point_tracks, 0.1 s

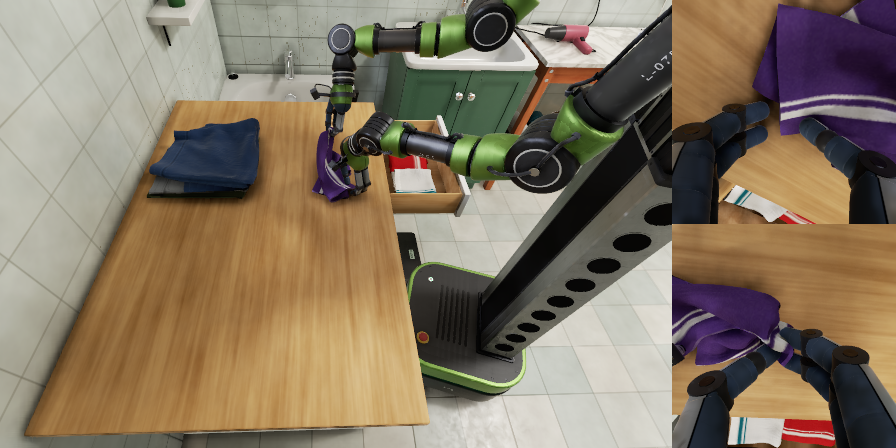R -9 -281 1024, -20 58 79, -22 -81 55, 0, tips 0 -10 145, 12 4 146, -12 3 146. L 46 -112 988, -3 62 79, -57 -66 50, 26, tips 0 22 145, 12 -21 147, -12 -21 147. Base. Camera 1564, 3 -62 -78
0: (340.7, 93.4, 0.930)
1: (332.6, 131.1, 1.018)
2: (331.2, 126.7, 1.029)
3: (0.000, -0.010, 0.145)
4: (0.012, 0.004, 0.146)
5: (-0.012, 0.003, 0.146)
10: (354.1, 151.5, 0.894)
11: (346.4, 179.4, 1.000)
12: (355.8, 189.0, 0.977)
13: (0.000, 0.022, 0.145)
14: (0.012, -0.021, 0.147)
15: (-0.012, -0.021, 0.147)
base: (0.000, 0.000, 0.000)

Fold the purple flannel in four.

0: (340.6, 93.5, 0.930)
1: (332.6, 131.1, 1.018)
2: (331.1, 126.7, 1.029)
3: (0.000, 0.014, 0.132)
4: (0.012, -0.014, 0.137)
5: (-0.012, -0.014, 0.137)
10: (354.0, 151.9, 0.895)
11: (347.1, 180.5, 0.999)
12: (355.0, 188.6, 0.980)
13: (0.000, 0.019, 0.146)
14: (0.012, -0.016, 0.147)
15: (-0.012, -0.016, 0.147)
